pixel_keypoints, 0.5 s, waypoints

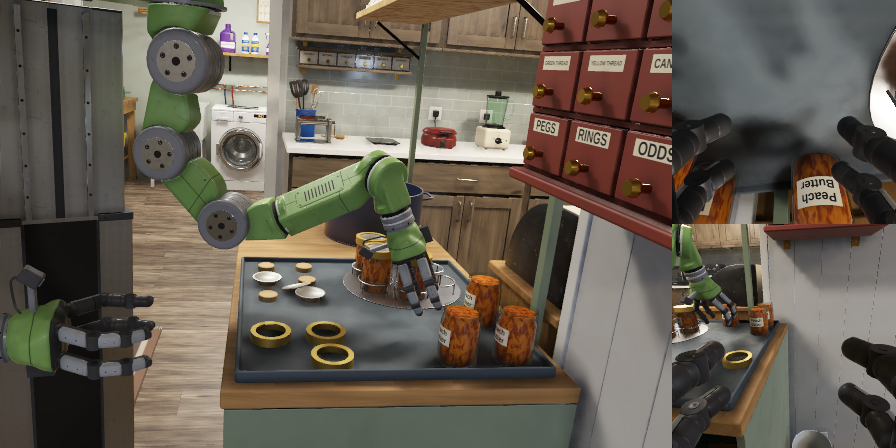R -249 136 723, 96 -1 27, 26 27 -93, 81, tips 18 -49 147, 18 48 146, -18 48 146, -18 -49 147. L 174 140 1091, 36 91 20, 11 -26 96, 73, tips 19 44 146, 18 -45 147, -18 -44 147, -18 44 147. Base. Camera 485, 7 -96 -27

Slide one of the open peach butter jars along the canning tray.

R203665500308631503304686497t500500500i500500500m500500500r500500500 L588485426611566421608590421t500501500i500500500m500500500 B500500500
